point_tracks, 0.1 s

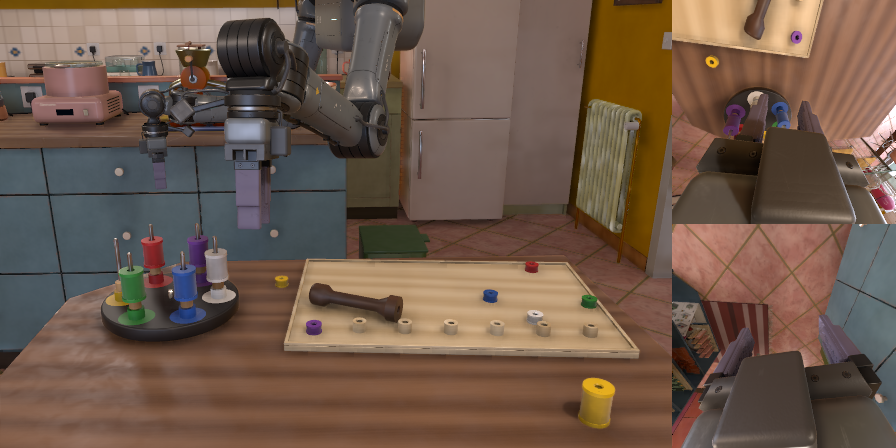R -482 -121 1674, 1 95 31, -28 -30 91, 94. L -104 -9 780, 0 99 14, -9 14 -99, 44. Base. Camera 1247, -1 -95 -31
0: (155.2, 135.5, 1.637)
1: (159.9, 183.9, 1.622)
2: (159.2, 174.2, 1.726)
10: (252.0, 120.6, 0.763)
11: (247.6, 219.0, 0.748)
12: (258.8, 212.6, 0.812)
base: (0.000, 0.000, 0.000)

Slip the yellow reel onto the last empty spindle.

0: (155.1, 135.4, 1.637)
1: (159.7, 183.8, 1.623)
2: (159.1, 174.1, 1.727)
10: (271.0, 126.8, 0.750)
11: (268.7, 227.1, 0.734)
12: (283.1, 220.1, 0.797)
